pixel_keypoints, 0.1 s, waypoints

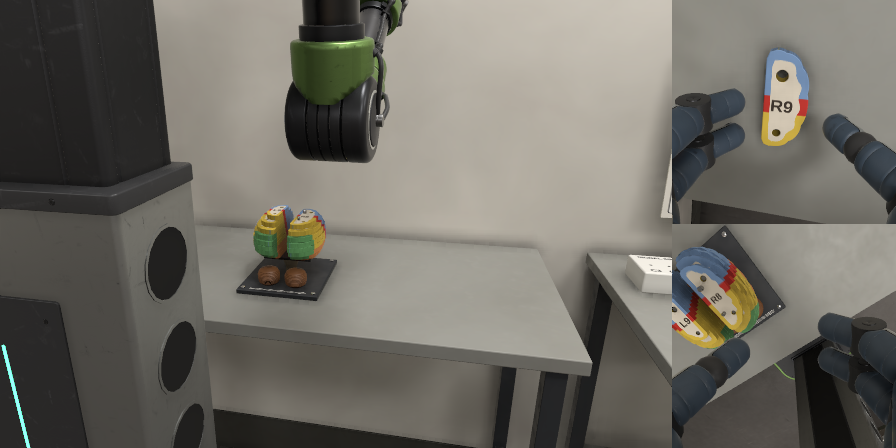R 23 -186 917, 0 95 32, 74 21 -64, 41, tips 0 -30 145, 12 29 147, -12 28 147. L -512 46 1126, 1 94 34, -7 34 -94, 47, tips 0 33 146, 12 -31 146, -12 -31 146. Base. Camera 452, 0 -95 -32

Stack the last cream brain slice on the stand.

R512249498498348500526353496t500500500i500500500m500500500 L269454501269538497285520503i500500500m500500500 B500500500
